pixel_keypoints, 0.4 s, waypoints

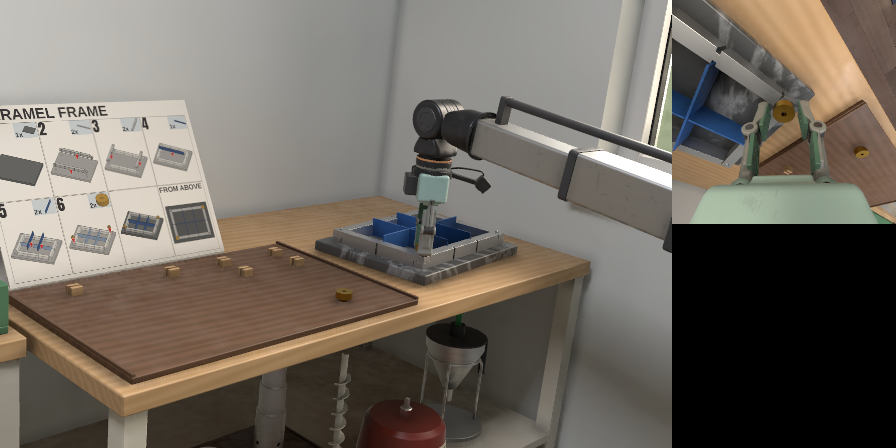R 158 36 1666, -10 96 26, 4 26 -96, 36. Base. Camera 521, 9 -96 -26

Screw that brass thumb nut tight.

R594432500572522491600532509 B500500500
